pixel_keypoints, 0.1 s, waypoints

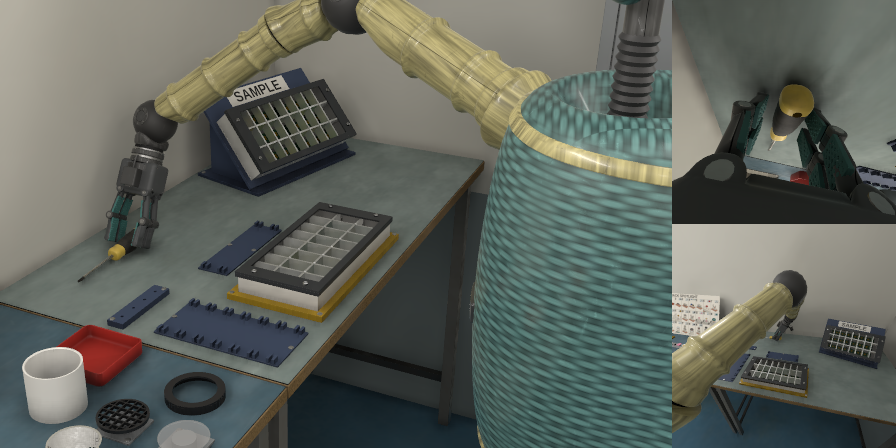R -405 23 1749, -21 97 -7, 92 18 -35, 50. Base. Camera 790, 2 -91 -42

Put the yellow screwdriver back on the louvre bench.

R307422499 B500500500
